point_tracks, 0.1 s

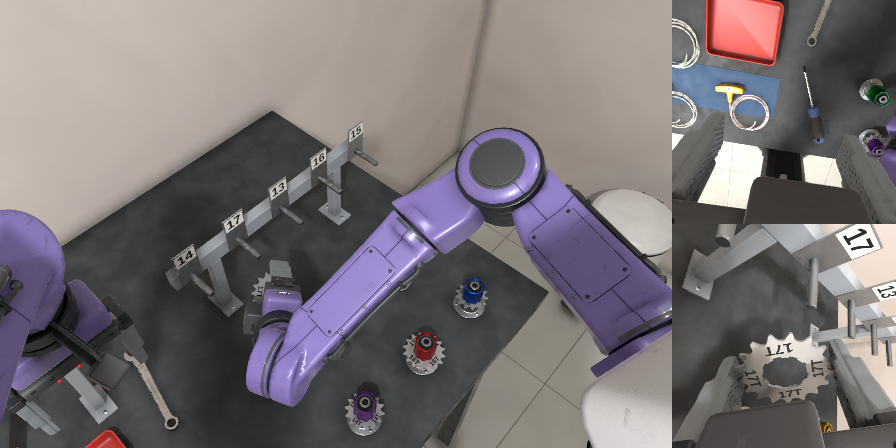R -93 103 872, -14 -32 94, 18 -94 -29, 72. L -253 164 589, 1 63 78, 69 -57 45, 94. Camera 1686, -1 -63 -78
0: (278.1, 328.9, 0.759)
1: (269.7, 316.7, 0.885)
2: (278.9, 262.8, 0.858)
10: (42.5, 324.8, 0.496)
11: (137.1, 345.0, 0.614)
12: (39.8, 421.4, 0.563)

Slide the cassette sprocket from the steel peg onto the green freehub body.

0: (270.0, 326.7, 0.744)
1: (269.2, 323.5, 0.868)
2: (283.3, 275.9, 0.857)
10: (42.5, 325.1, 0.495)
11: (137.0, 345.2, 0.614)
12: (39.7, 421.7, 0.563)
